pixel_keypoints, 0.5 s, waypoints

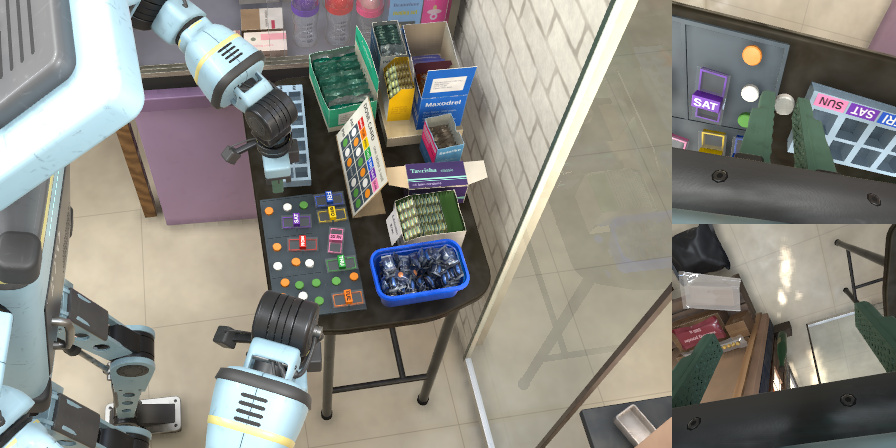R -67 232 1167, -2 52 85, -6 -85 52, 110. L -117 -83 1583, -2 52 85, -17 -84 51, 16. Base. Camera 2066, 2 -52 -85

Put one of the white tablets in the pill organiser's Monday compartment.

R451687500 L450261570451312565454328567 B500500500
